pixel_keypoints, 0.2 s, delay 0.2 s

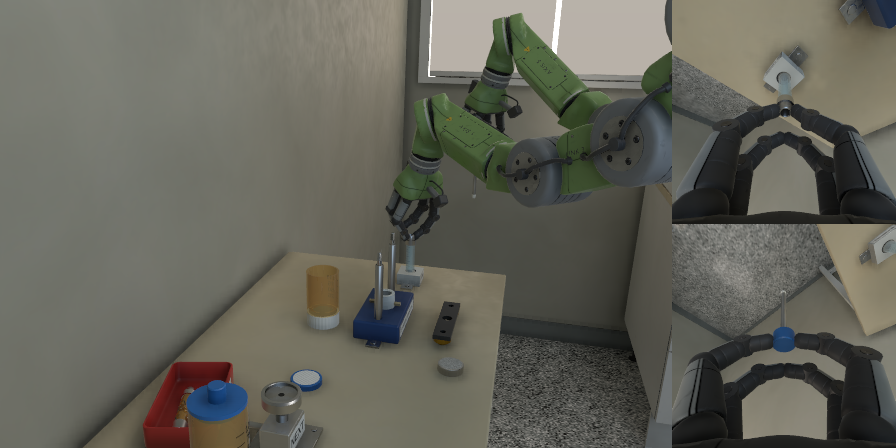R 303 -176 1400, -20 80 56, -82 18 -55, 17, tips 18 -16 131, 18 17 131, -18 5 130, -18 -6 130. L 147 10 1280, -13 80 59, -92 12 -37, 9, tips 19 14 146, 18 -11 146, -18 -4 146, -18 6 145. Base. Camera 519, 0 -95 -31

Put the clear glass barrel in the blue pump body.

R651308500637380497629382503t500514491i501477484m500479485r500520485 L584409492566485494575483491t500479489i500530483m500530481r500472482 B500500500
